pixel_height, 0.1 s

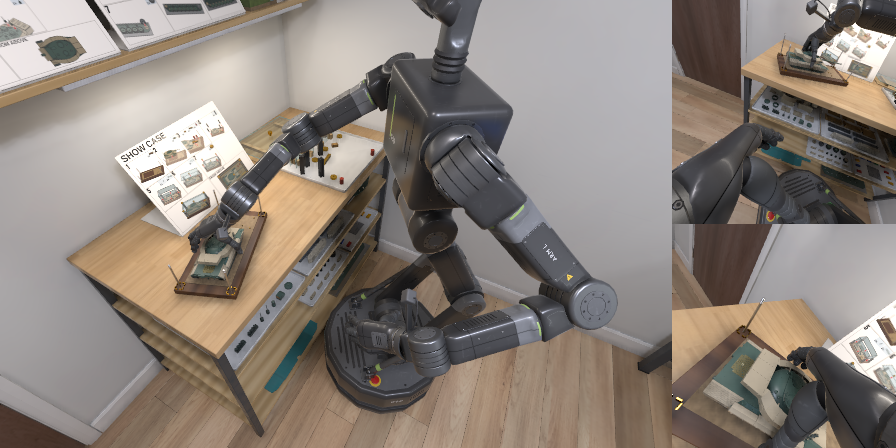R -345 747 649, 1 100 1, -100 1 9, 96, tips 15 -21 118, 21 115 119, 4 116 120, -12 116 116, -28 111 98. L 98 750 435, 12 66 75, 98 -21 3, 96, tips 15 12 123, 21 -106 124, 4 -106 125, -13 -107 122, -28 -104 102. Base. Camera 804, 0 70 71, 100 -1 0

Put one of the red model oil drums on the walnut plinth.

R213240100500500500500t500500500i500501499m500500500r500499500l500501499 L372316054500500500500 B500500500
